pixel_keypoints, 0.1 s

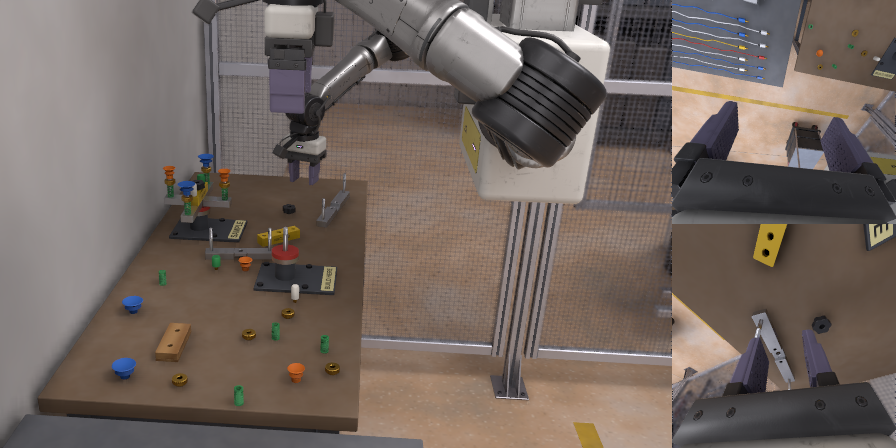R -79 -117 1793, -3 91 42, -93 -18 33, 41. L -53 -159 873, -4 92 40, 4 -40 92, 94. Base. Camera 1592, 4 -92 -40

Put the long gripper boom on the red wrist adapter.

R483356527494427526470422524 L456148500459286500450319500
